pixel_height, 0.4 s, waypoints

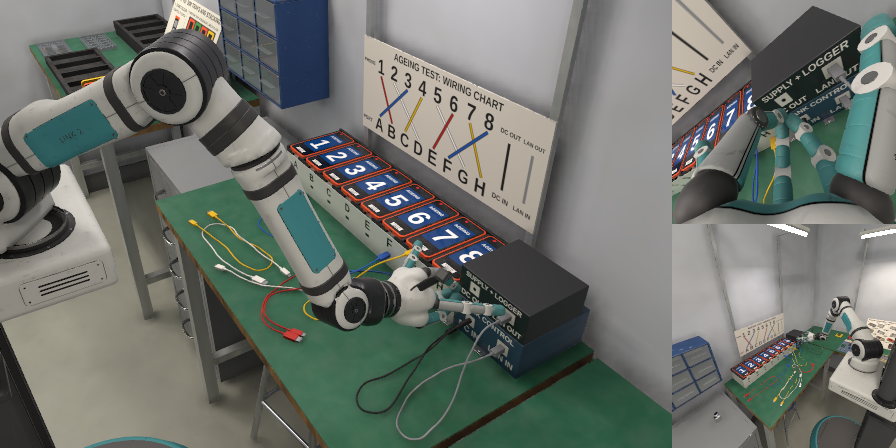R 201 717 828, 80 34 50, -29 94 -18, 1, tips 0 -7 146, 106 -34 135, 7 6 148, -7 6 148, -107 -34 135. Base. Camera 861, -1 57 82, 100 1 0

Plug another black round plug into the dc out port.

R425309134475500540509t500493500i507498495m502505499r498505499l494498494
